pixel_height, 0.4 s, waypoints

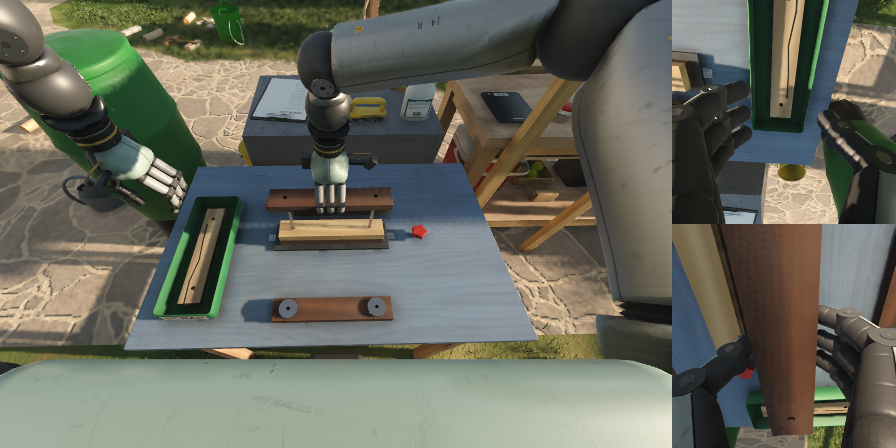R -12 465 390, 0 100 0, 2 0 -100, 50, tips 0 -34 144, 23 33 146, 0 33 146, -23 33 146. L -374 403 333, 0 100 0, -100 0 -3, 60, tips 0 40 145, 23 -38 147, 0 -38 147, -23 -37 147. Base. Head 0 56. Camera 657, 0 83 56, 100 0 0

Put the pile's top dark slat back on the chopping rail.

R330212124500500500485t500532488i500481496m500481496r500481496 L156198253500500500501t500500500i500500500m500500500r500500500 B500500500
